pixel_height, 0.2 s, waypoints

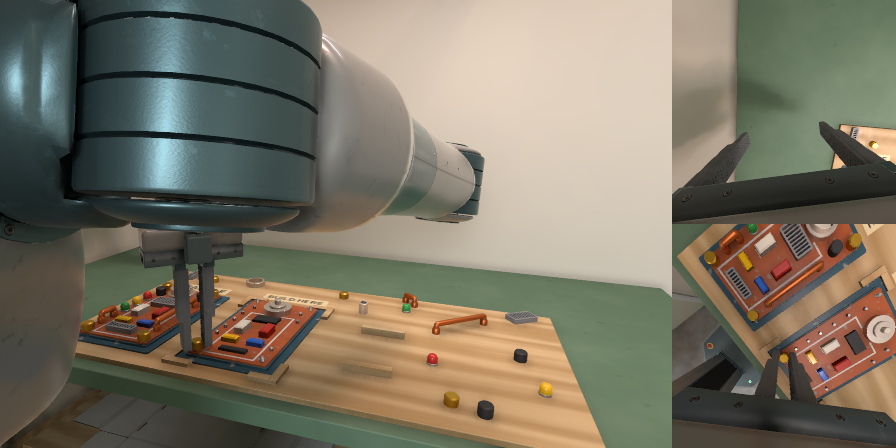R -192 292 584, 0 100 0, 87 0 50, 17. L -475 216 1012, 0 100 0, 100 0 -5, 128. Base. Camera 328, 1 20 98, 100 -3 0

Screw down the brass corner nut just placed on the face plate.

R195336037501571500483 L130221112 B500500501
